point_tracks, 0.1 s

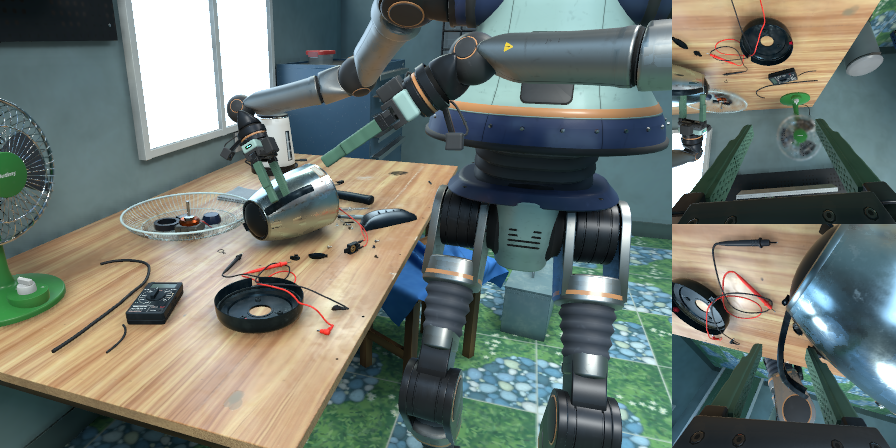R -129 -64 1180, 41 91 -8, 40 -10 91, 56. L 5 -110 768, -77 47 42, -28 34 -90, 80. Camera 489, 0 -94 -34
0: (258.6, 149.2, 1.190)
1: (271.0, 196.3, 1.146)
2: (287.3, 194.7, 1.215)
10: (404.7, 104.7, 0.718)
11: (328.9, 157.7, 0.723)
12: (347.1, 143.6, 0.813)

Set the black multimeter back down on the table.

0: (258.7, 149.2, 1.190)
1: (271.2, 196.4, 1.145)
2: (287.4, 194.8, 1.214)
